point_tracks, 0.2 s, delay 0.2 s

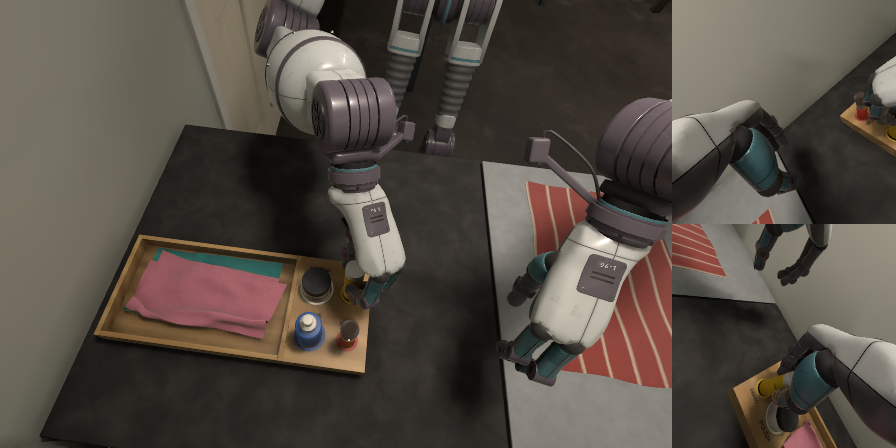R 32 82 547, -24 55 80, 40 81 -43, 21, tips 22 34 153, 30 77 155, 6 74 155. L 237 130 457, -3 49 87, 32 -82 47, 50, tips 21 -23 153, 30 -93 154, 6 -93 154. Base. Camera 625, 4 -49 -87
0: (381.5, 235.0, 0.451)
1: (350.0, 263.6, 0.556)
2: (361.1, 286.3, 0.538)
3: (0.022, 0.034, 0.153)
4: (0.030, 0.077, 0.155)
5: (0.006, 0.074, 0.155)
10: (572.6, 293.2, 0.352)
11: (517.1, 297.1, 0.473)
12: (512.9, 347.9, 0.440)
13: (0.021, -0.023, 0.153)
14: (0.030, -0.093, 0.154)
15: (0.006, -0.093, 0.154)
base: (0.000, 0.000, 0.000)

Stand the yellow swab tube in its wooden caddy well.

0: (380.3, 238.5, 0.460)
1: (351.4, 269.9, 0.562)
2: (358.4, 284.3, 0.550)
3: (0.024, 0.051, 0.149)
4: (0.029, 0.064, 0.151)
5: (0.006, 0.069, 0.152)
10: (572.5, 293.3, 0.352)
11: (517.0, 297.0, 0.473)
12: (512.7, 348.1, 0.440)
14: (0.029, -0.093, 0.155)
